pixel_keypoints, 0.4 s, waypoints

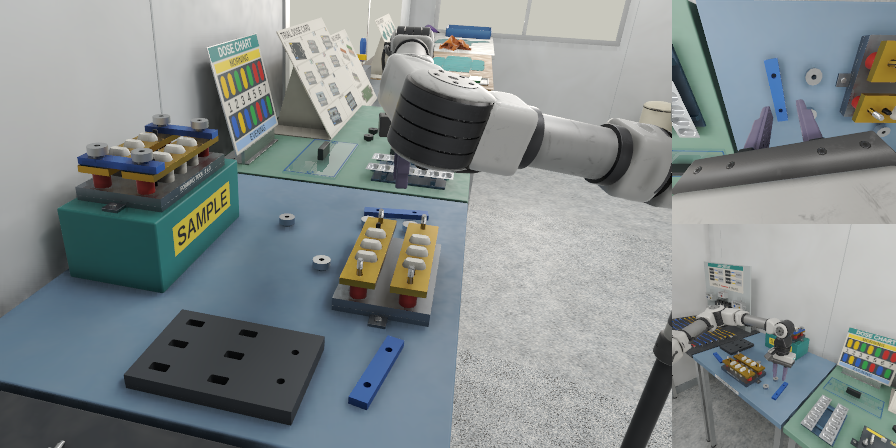R 116 -84 979, -3 90 43, 0 43 -90, 34. Base. Camera 429, 4 -90 -44

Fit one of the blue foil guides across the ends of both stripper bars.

R565376538559460536560477537 B500500500
